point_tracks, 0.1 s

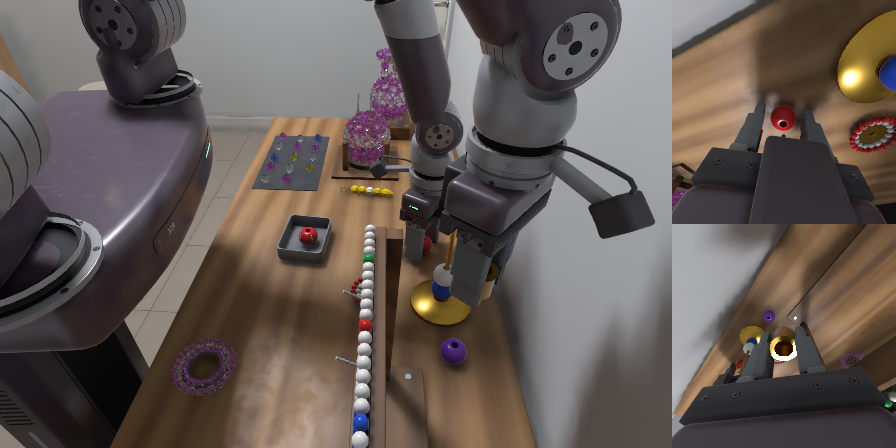R 137 53 404, 2 78 62, -72 44 -54, 31. L 151 35 732, 2 78 62, -61 50 -61, 50. Base. Camera 501, -2 -78 -62
0: (505.5, 170.7, 0.330)
1: (490.1, 264.2, 0.418)
2: (461.7, 291.5, 0.390)
10: (429.0, 185.6, 0.658)
11: (411.0, 254.0, 0.711)
12: (430.5, 232.7, 0.754)
base: (0.000, 0.000, 0.000)

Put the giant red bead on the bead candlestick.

0: (505.4, 170.2, 0.330)
1: (487.5, 266.3, 0.415)
2: (464.6, 288.4, 0.393)
10: (429.5, 185.5, 0.658)
11: (415.7, 249.4, 0.719)
12: (427.2, 236.8, 0.745)
